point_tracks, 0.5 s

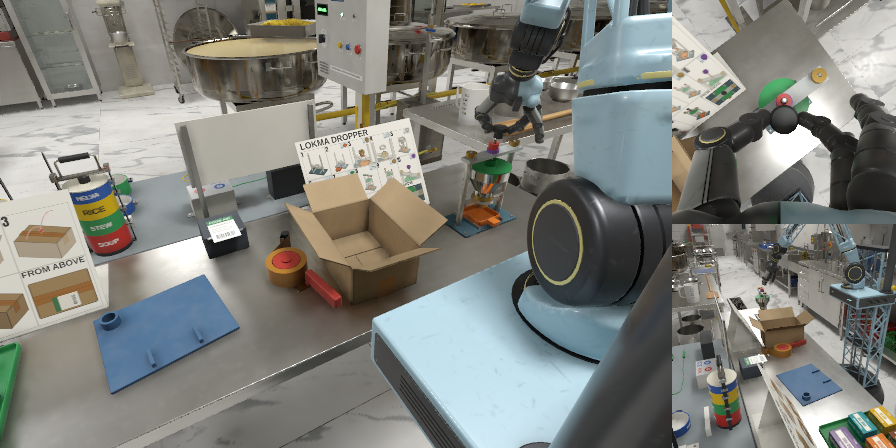R 444 -261 995, 12 47 87, 98 10 -19, 33, tips 0 -29 175, 30 94 176, 0 27 177, -30 97 176. Camera 1470, -3 -83 -56
0: (512.9, 91.0, 0.890)
1: (489.3, 125.5, 1.000)
2: (510.0, 126.4, 0.990)
3: (0.000, -0.029, 0.175)
4: (0.030, 0.094, 0.176)
5: (0.000, 0.027, 0.177)
6: (-0.030, 0.097, 0.176)

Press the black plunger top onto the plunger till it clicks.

0: (509.3, 92.4, 0.920)
1: (489.9, 125.7, 1.029)
2: (504.4, 126.2, 1.021)
3: (0.000, -0.009, 0.168)
4: (0.030, 0.095, 0.176)
5: (0.000, -0.003, 0.166)
6: (-0.030, 0.098, 0.175)
